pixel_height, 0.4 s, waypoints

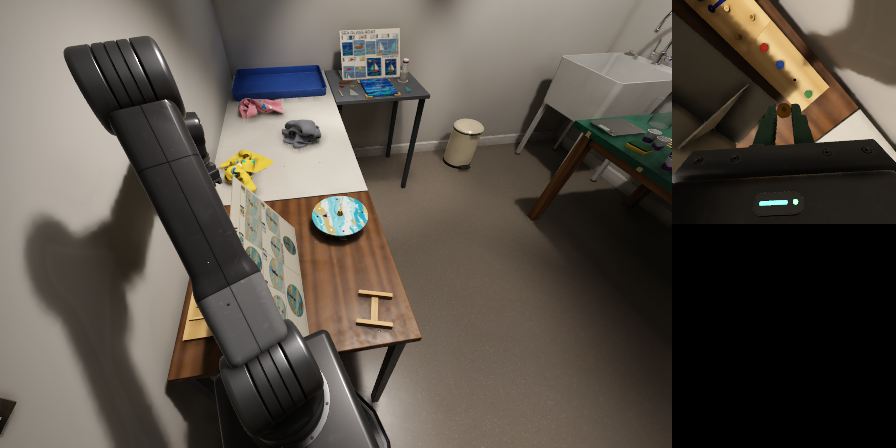R -383 580 638, -5 99 -9, -86 0 51, 18. Base. Camera 775, 0 73 68, 100 0 0

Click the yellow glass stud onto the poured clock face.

R213178283500500500482 B500500500
